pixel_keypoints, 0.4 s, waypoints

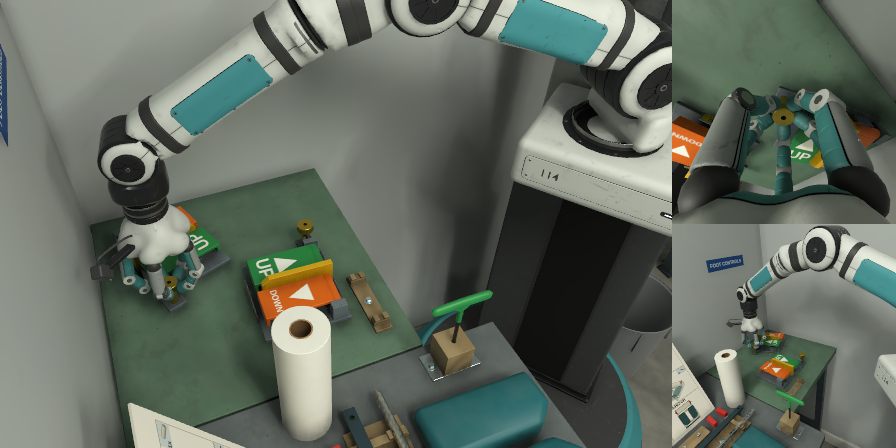R -258 90 924, 1 73 69, -12 -68 72, 23, tips 0 -20 146, 18 -6 145, 12 15 145, -11 16 146, -19 -7 146. Base. Camera 754, 0 -73 -69

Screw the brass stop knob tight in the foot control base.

R315501500330596505335574494t500508496i489504494m492492494r507490494l511504494 B500500500
